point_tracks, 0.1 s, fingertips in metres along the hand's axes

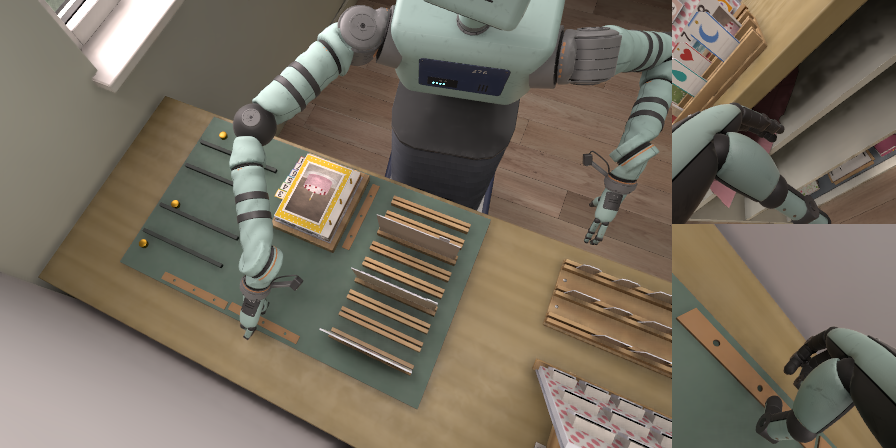R -178 222 1056, 3 34 94, -45 84 -30, 16, tips 14 19 91, 14 60 91, 5 37 63. L 632 -5 1136, 10 37 92, 26 -91 33, 81, tips 13 10 103, 18 -89 104, 3 -90 105. Base. Camera 1832, -10 -37 -92
0: (246.9, 310.7, 0.943)
1: (261.6, 312.1, 1.062)
2: (253.8, 326.4, 1.051)
3 thumb: (0.014, 0.019, 0.091)
4 index: (0.014, 0.060, 0.091)
5 middle: (0.005, 0.037, 0.063)
10: (612.1, 201.3, 1.025)
11: (591.5, 203.0, 1.153)
12: (588.4, 239.8, 1.120)
13 thumb: (0.013, 0.010, 0.103)
14 index: (0.018, -0.089, 0.104)
15 middle: (0.003, -0.090, 0.105)
base: (0.000, 0.000, 0.000)

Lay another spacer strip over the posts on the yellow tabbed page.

0: (249.0, 312.6, 0.960)
1: (263.6, 313.4, 1.078)
2: (255.9, 327.6, 1.067)
10: (612.1, 201.3, 1.025)
11: (591.5, 203.0, 1.153)
12: (588.3, 239.8, 1.120)
